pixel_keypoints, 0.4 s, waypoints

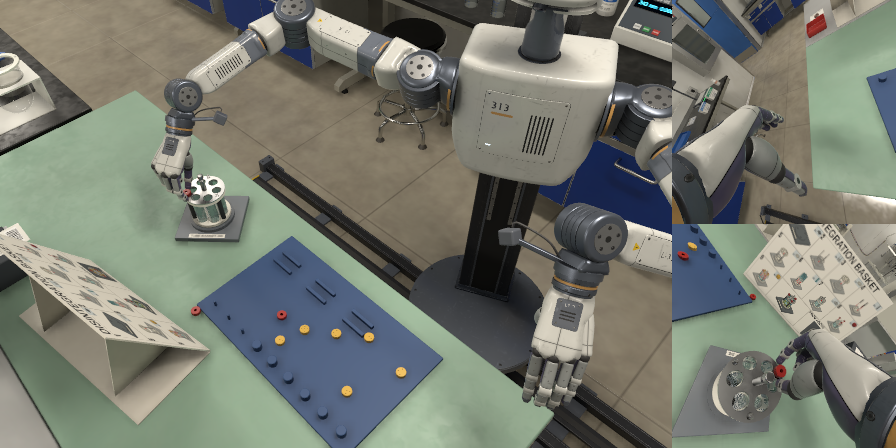R -355 -79 1295, 5 67 74, -37 70 -61, 10, tips 8 30 125, 23 65 126, 7 45 69, -10 42 62, -21 40 56. L 308 211 838, 6 67 74, 36 -70 61, 96, tips 15 12 123, 21 -106 124, 4 -106 125, -13 -107 122, -28 -104 102. Base. Camera 1008, -6 -67 -74

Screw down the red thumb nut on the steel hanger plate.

R336391500353444498348453502t502516498i500484497m500500499r500500500l500500500 L718641500 B500500500
